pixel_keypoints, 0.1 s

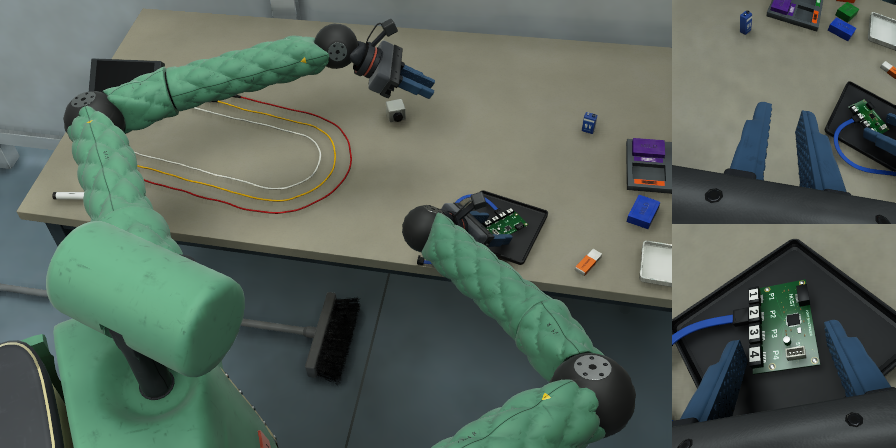R 320 9 1750, 74 0 68, 54 61 -59, 62. L 187 -280 1769, 90 35 26, -12 76 -64, 21. Camera 1378, -9 -65 -76

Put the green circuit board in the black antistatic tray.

R616500492641481492668518492 L538260500
